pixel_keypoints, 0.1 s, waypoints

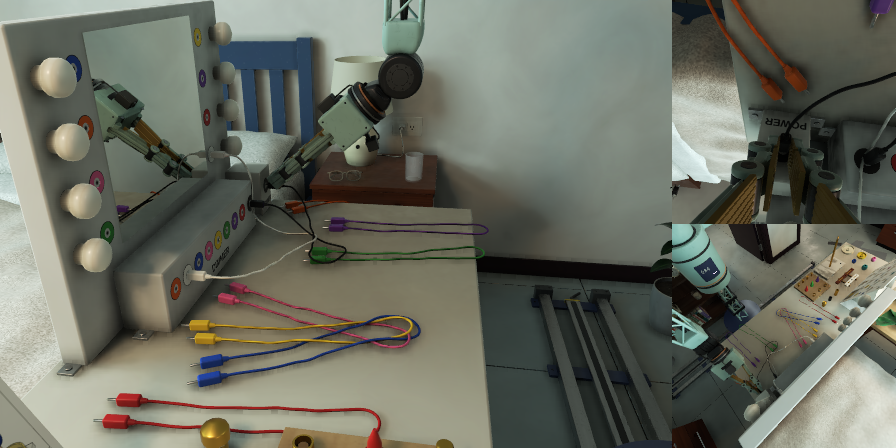R -120 -104 1214, -73 55 40, -19 40 -90, 12. Camera 479, -2 -91 -41

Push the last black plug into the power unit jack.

R482377501443425496440430505
